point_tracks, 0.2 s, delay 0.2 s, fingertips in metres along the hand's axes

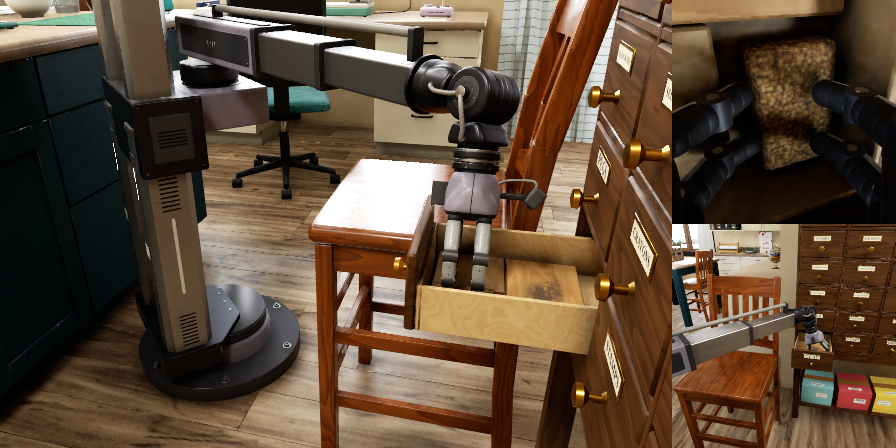R 170 80 746, -8 99 10, -25 8 -96, 35, tips 18 -26 147, 18 25 147, -18 25 147, -18 -25 147. Camera 1069, -1 -91 -42
0: (471.6, 193.6, 0.733)
1: (462.7, 279.6, 0.772)
2: (461.4, 287.2, 0.720)
3 thumb: (0.018, -0.026, 0.147)
4 index: (0.018, 0.025, 0.147)
5 middle: (-0.018, 0.025, 0.147)
6 ring: (-0.018, -0.025, 0.147)

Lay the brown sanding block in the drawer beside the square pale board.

0: (471.5, 195.4, 0.728)
1: (462.5, 282.0, 0.767)
2: (461.2, 289.6, 0.715)
